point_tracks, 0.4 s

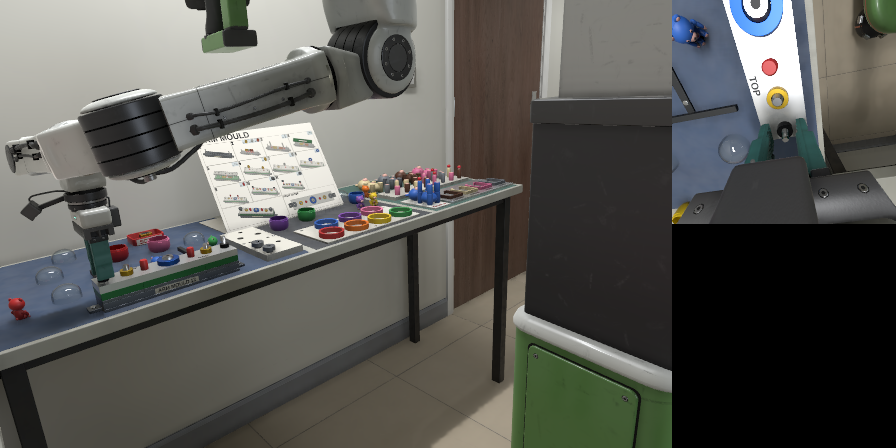R -437 86 891, 7 96 28, 63 17 -76, 30. Base. Camera 1171, -7 -96 -27
0: (87.8, 206.8, 0.858)
1: (97.9, 265.7, 0.910)
2: (104.8, 272.2, 0.872)
base: (0.000, 0.000, 0.000)

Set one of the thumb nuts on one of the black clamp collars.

0: (118.6, 184.1, 0.882)
1: (118.1, 244.4, 0.927)
2: (143.4, 246.3, 0.904)
